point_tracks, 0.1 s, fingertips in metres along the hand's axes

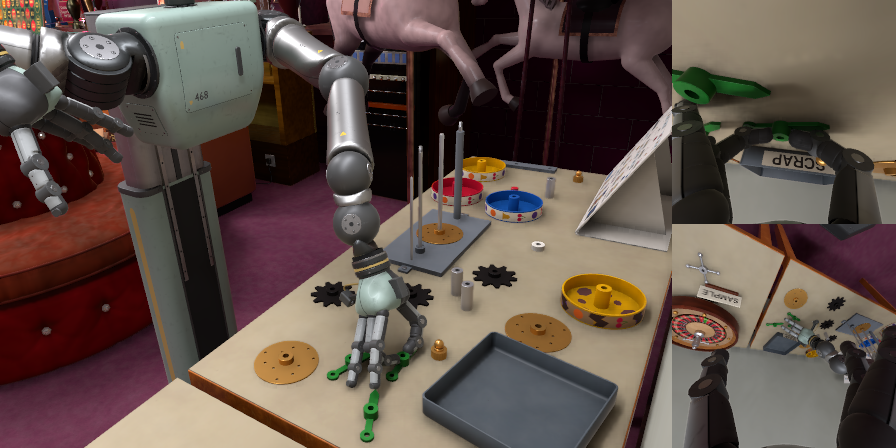R -317 -62 687, 55 75 38, 9 -50 86, 126, tips 0 -76 145, 23 103 129, 0 74 147, -23 103 129. L 111 218 871, 33 94 -2, 75 -25 61, 15, tips 0 14 127, 23 -96 135, 0 -19 130, -23 -88 140. Base. Camera 1385, -6 -90 -43
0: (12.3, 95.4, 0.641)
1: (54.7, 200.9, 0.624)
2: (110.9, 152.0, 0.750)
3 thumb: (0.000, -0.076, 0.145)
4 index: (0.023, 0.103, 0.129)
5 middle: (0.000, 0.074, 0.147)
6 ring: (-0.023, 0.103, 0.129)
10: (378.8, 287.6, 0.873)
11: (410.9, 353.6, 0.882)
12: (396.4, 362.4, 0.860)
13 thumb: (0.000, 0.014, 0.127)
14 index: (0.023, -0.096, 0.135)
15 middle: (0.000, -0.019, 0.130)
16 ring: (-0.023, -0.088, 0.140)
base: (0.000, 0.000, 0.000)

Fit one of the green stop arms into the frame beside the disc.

0: (12.4, 95.6, 0.641)
1: (54.9, 201.1, 0.624)
2: (111.0, 152.2, 0.749)
3 thumb: (0.000, -0.075, 0.145)
10: (378.7, 285.1, 0.871)
11: (408.1, 352.9, 0.875)
12: (399.6, 358.0, 0.863)
13 thumb: (0.000, 0.000, 0.118)
14 index: (0.023, -0.090, 0.139)
15 middle: (0.000, 0.008, 0.112)
16 ring: (-0.023, -0.082, 0.144)
